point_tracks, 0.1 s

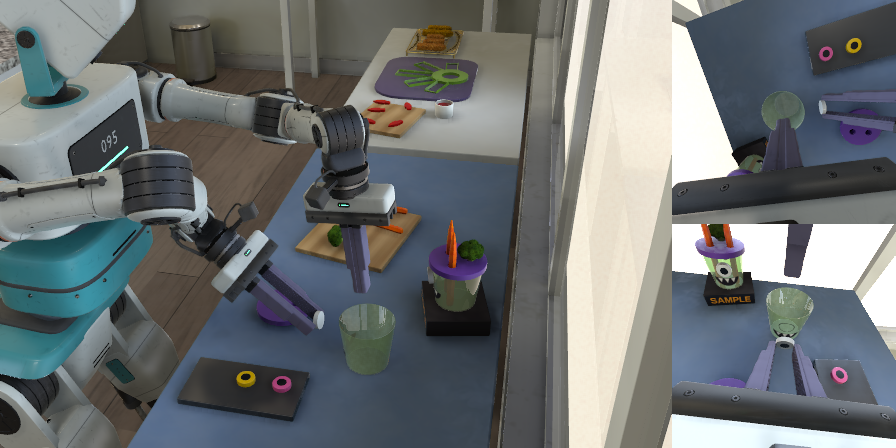R -43 159 1231, 76 65 7, -35 50 -80, 28. L 40 93 1160, 14 87 47, -93 -4 36, 0. Base. Camera 841, -3 -85 -52
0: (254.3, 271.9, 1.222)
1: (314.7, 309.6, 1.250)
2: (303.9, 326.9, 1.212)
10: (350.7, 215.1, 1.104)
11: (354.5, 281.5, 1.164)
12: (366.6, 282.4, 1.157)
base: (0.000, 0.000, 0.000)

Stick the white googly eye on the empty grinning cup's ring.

0: (263.0, 276.9, 1.222)
1: (322.9, 315.2, 1.246)
2: (313.8, 330.3, 1.213)
10: (350.4, 227.2, 1.107)
11: (354.8, 292.4, 1.168)
12: (366.6, 293.5, 1.160)
